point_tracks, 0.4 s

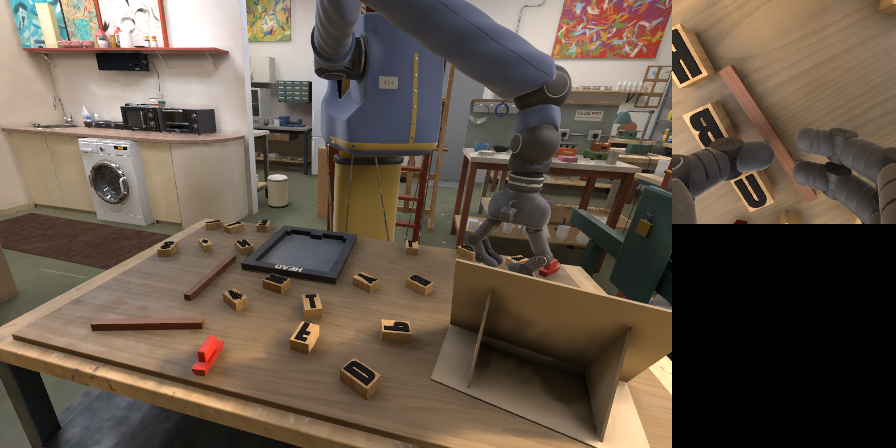R 361 96 693, -3 93 37, -68 -29 68, 16, tips 0 -20 159, 15 18 160, -15 18 160. Base. Camera 1266, 3 -93 -36
0: (515.4, 215.2, 0.649)
1: (510.9, 270.7, 0.681)
2: (493.6, 264.2, 0.706)
3: (0.000, -0.020, 0.159)
4: (0.015, 0.018, 0.160)
5: (-0.015, 0.018, 0.160)
base: (0.000, 0.000, 0.000)

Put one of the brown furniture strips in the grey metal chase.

0: (521.4, 217.9, 0.642)
1: (517.3, 272.2, 0.680)
2: (498.4, 268.9, 0.691)
3: (0.000, -0.020, 0.158)
4: (0.015, 0.019, 0.160)
5: (-0.015, 0.019, 0.160)
